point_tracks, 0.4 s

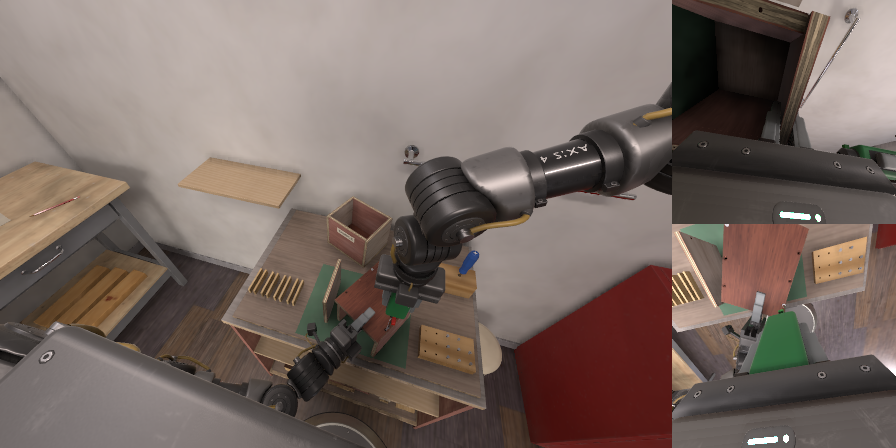R 129 161 506, 0 68 74, 96 21 -19, 42. L 89 242 658, 73 -50 47, 0 -69 -73, 11. Base. Camera 804, 0 -69 -72
0: (410.8, 269.9, 0.418)
1: (382.7, 297.3, 0.512)
2: (413.0, 305.4, 0.500)
10: (335.4, 346.6, 0.602)
11: (368.8, 311.2, 0.647)
12: (367.6, 316.0, 0.669)
base: (0.000, 0.000, 0.000)

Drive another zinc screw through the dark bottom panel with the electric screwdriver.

0: (410.8, 269.8, 0.419)
1: (385.0, 298.0, 0.512)
2: (410.3, 305.0, 0.502)
10: (335.4, 347.2, 0.603)
11: (368.5, 312.6, 0.651)
12: (367.8, 315.7, 0.666)
